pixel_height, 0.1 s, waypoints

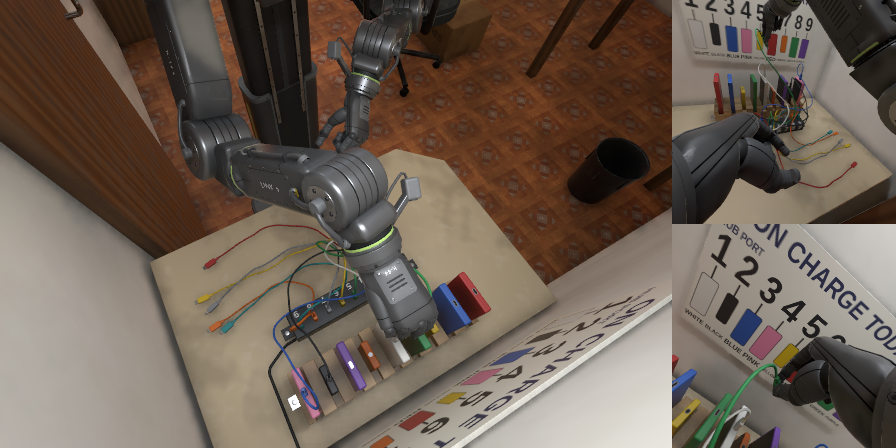R 102 466 84, 19 96 -20, 46 -26 -85, 0, tips 11 34 104, 14 50 107, 5 38 53, -8 36 48, -18 36 43. L -16 555 420, -70 66 -25, -42 -10 90, 10, tips 13 -23 104, 13 -56 105, 5 -36 62, -8 -34 55, -18 -33 50. Base. Camera 759, 1 90 43, 100 -1 0

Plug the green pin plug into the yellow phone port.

R448316263520497498500t503515494i503482493r500499501l500500500 L324147204500500500501t500500500i499500500m501501500r500500500l500500499 B500500500
